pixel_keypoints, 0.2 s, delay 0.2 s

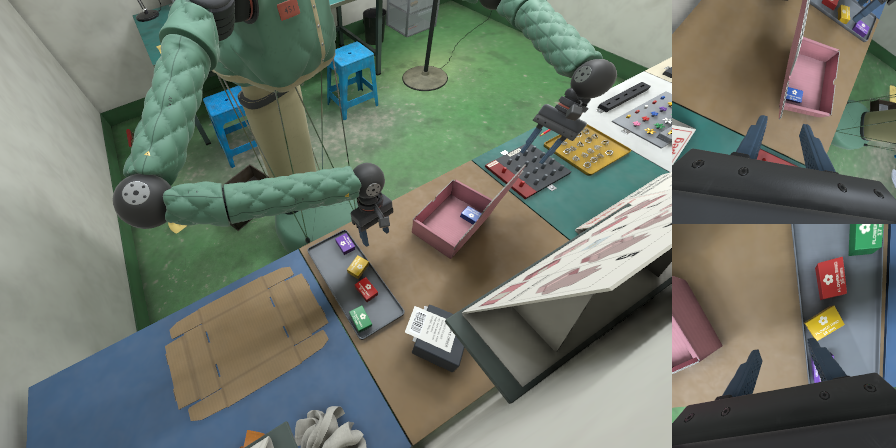R 117 34 946, 19 68 71, -83 50 -26, 64. L 557 -196 898, -34 75 57, -70 -60 38, 46. Base. Camera 905, -9 -57 -81

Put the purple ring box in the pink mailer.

R502469543520503536497520541 L727334499
